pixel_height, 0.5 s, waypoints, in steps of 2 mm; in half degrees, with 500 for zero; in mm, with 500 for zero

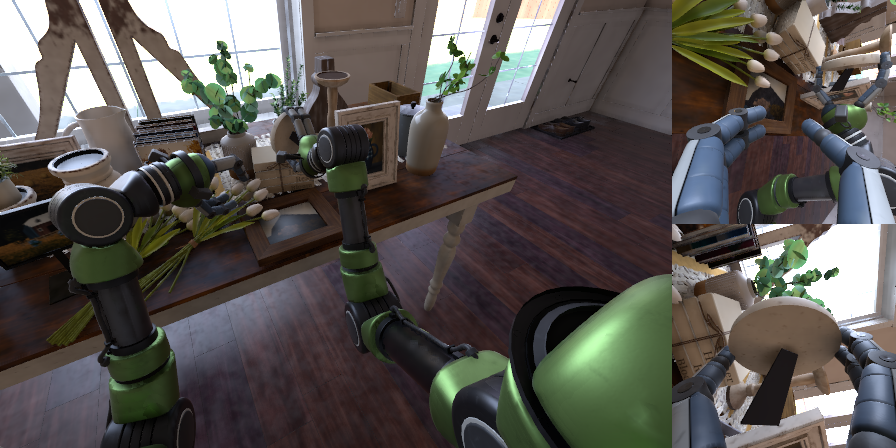R -110 306 695, -51 -3 86, 13 -99 5, 108, tips 0 -62 146, 12 64 147, -12 63 147. L -196 316 478, 30 62 73, 59 -72 37, 39, tips 0 29 146, 12 -28 147, -12 -28 147. Camera 1290, 0 65 76, 100 0 0

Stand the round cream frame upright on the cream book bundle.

R287127493474542564485t500537500i500469501m500469501 L233188487500500500501t500500500i500500501m500500500
